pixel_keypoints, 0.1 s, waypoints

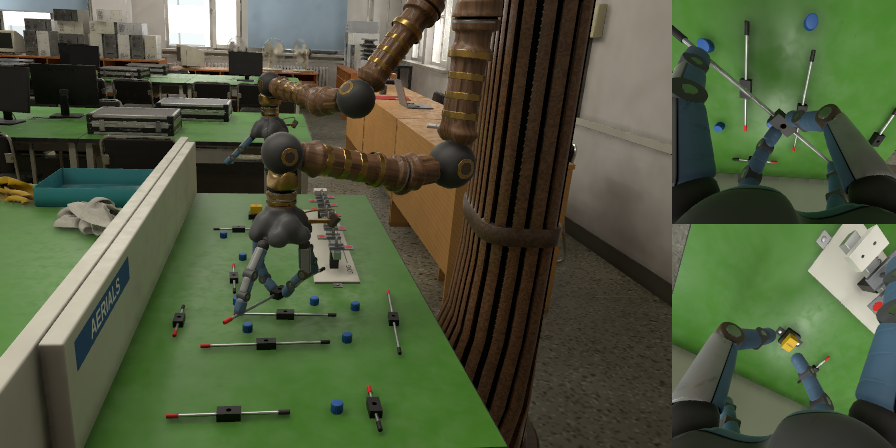R -228 -192 2018, -4 95 32, -3 31 -95, 39, tips 0 -30 179, 145 0 157, 0 29 179, -145 0 159. L -116 132 1214, -4 95 30, 85 19 -49, 14, tips 0 16 176, 126 0 172, 0 -18 176, -126 0 172. Base. Camera 624, 4 -95 -31

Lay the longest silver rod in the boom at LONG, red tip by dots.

R433364500434413498432418502t500500500i500500500m500500500r499500499 L459484551463562558454562544t500465471i493500504m500550453r509500504 B499500500
